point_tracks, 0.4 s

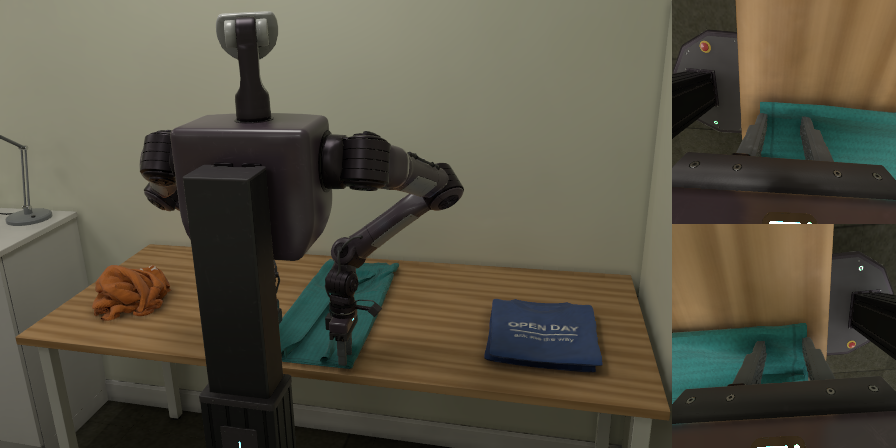R 24 342 1775, 4 94 33, -27 33 -91, 43. L -185 331 1833, 4 94 34, 28 -34 90, 39. Base. Camera 938, -5 -94 -33
0: (342.3, 312.9, 1.735)
1: (347.2, 348.3, 1.803)
2: (341.0, 360.6, 1.746)
10: (262.6, 305.9, 1.792)
11: (270.2, 340.5, 1.860)
12: (262.0, 351.6, 1.807)
base: (0.000, 0.000, 0.000)

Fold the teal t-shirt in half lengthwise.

0: (342.5, 316.1, 1.737)
1: (347.3, 351.3, 1.805)
2: (341.2, 363.5, 1.749)
10: (262.6, 308.9, 1.795)
11: (270.4, 343.1, 1.864)
12: (261.9, 354.8, 1.808)
